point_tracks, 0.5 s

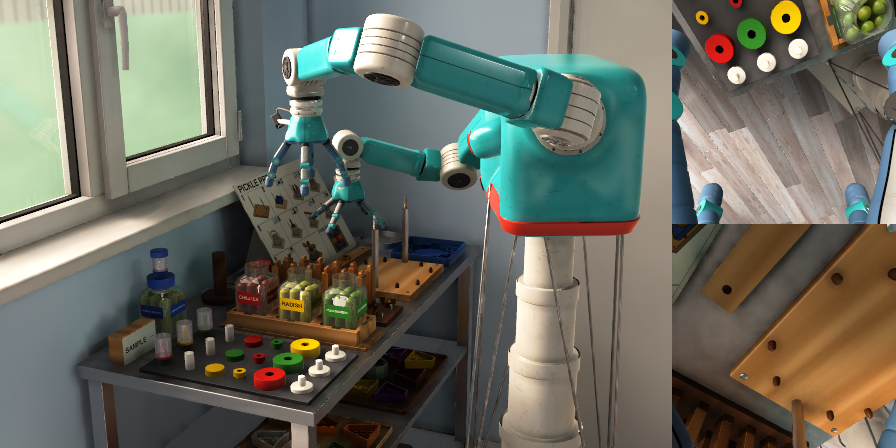R 32 10 2217, 2 96 27, 88 12 -47, 126, tips 0 -103 102, 102 0 103, 0 102 103, -102 0 103. L -53 -81 1650, 2 96 27, 5 -27 96, 126, tips 0 73 123, 73 0 123, 0 -73 123, -73 0 123. Base. Camera 732, -1 -96 -27
0: (347.0, 180.9, 2.185)
1: (322.7, 223.7, 2.252)
2: (373.6, 230.5, 2.183)
3: (0.000, -0.103, 0.102)
4: (0.102, 0.000, 0.103)
5: (0.000, 0.102, 0.103)
6: (-0.102, 0.000, 0.103)
10: (305.4, 116.8, 1.618)
11: (309.8, 172.0, 1.720)
12: (303.9, 189.1, 1.580)
13: (0.000, 0.073, 0.123)
14: (0.073, 0.000, 0.123)
15: (0.000, -0.073, 0.123)
16: (-0.073, 0.000, 0.123)
base: (0.000, 0.000, 0.000)

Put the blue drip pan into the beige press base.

0: (360.0, 175.4, 2.189)
1: (336.5, 217.8, 2.261)
2: (385.5, 225.5, 2.183)
3: (0.000, -0.093, 0.108)
4: (0.092, 0.000, 0.110)
5: (0.000, 0.092, 0.110)
6: (-0.092, 0.000, 0.110)
10: (305.4, 116.9, 1.617)
11: (309.8, 172.0, 1.720)
12: (303.8, 189.2, 1.579)
base: (0.000, 0.000, -0.001)
